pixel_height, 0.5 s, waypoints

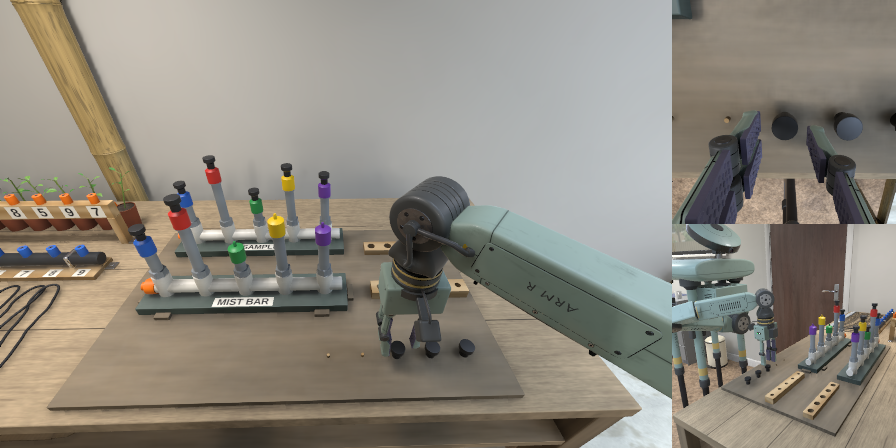R 106 418 265, 0 100 0, 100 0 2, 39. Base. Head 0 35. Camera 484, 0 58 82, 100 0 0

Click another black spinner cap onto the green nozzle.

R397347035 B500500500 E501499
